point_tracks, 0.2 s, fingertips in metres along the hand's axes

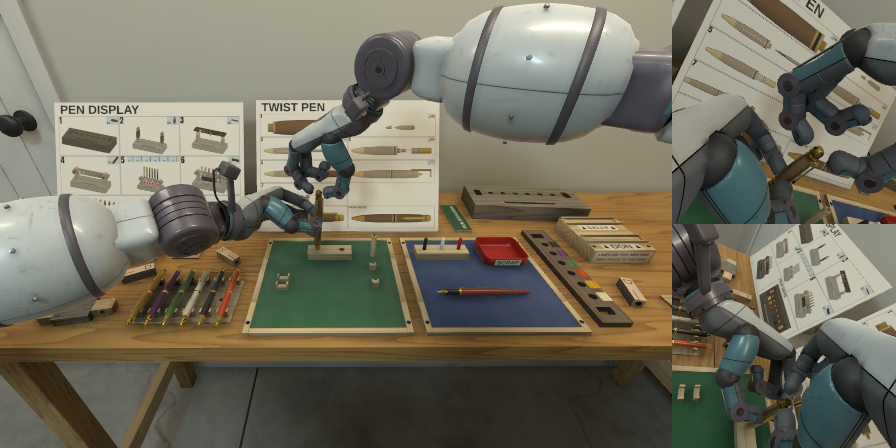R -30 -54 605, 1 84 54, -85 -27 44, 9, tips 24 37 133, 26 79 135, 9 54 93. L -29 -4 637, 90 31 29, 13 45 -88, 0, tips 25 -43 133, 28 -71 136, 9 -55 79. Base. Head 0 32. Camera 419, 0 -85 -53
0: (315.8, 129.5, 0.540)
1: (325.4, 195.8, 0.598)
2: (312.4, 192.2, 0.611)
3 thumb: (0.024, 0.037, 0.133)
4 index: (0.026, 0.079, 0.135)
5 middle: (0.009, 0.054, 0.093)
10: (260.4, 200.2, 0.601)
11: (320.6, 223.0, 0.628)
12: (319.6, 218.5, 0.645)
13 thumb: (0.025, -0.043, 0.133)
14 index: (0.028, -0.071, 0.136)
15 middle: (0.009, -0.055, 0.079)
base: (0.000, 0.000, 0.000)
head: (0.003, 0.564)

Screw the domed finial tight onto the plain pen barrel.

0: (316.3, 130.2, 0.543)
1: (326.3, 195.4, 0.604)
2: (311.0, 194.0, 0.609)
5 middle: (0.008, 0.055, 0.093)
10: (260.2, 200.1, 0.601)
11: (320.4, 223.0, 0.627)
12: (319.5, 218.5, 0.645)
13 thumb: (0.030, -0.061, 0.126)
14 index: (0.032, -0.048, 0.118)
15 middle: (0.009, -0.056, 0.079)
head: (0.003, 0.565)
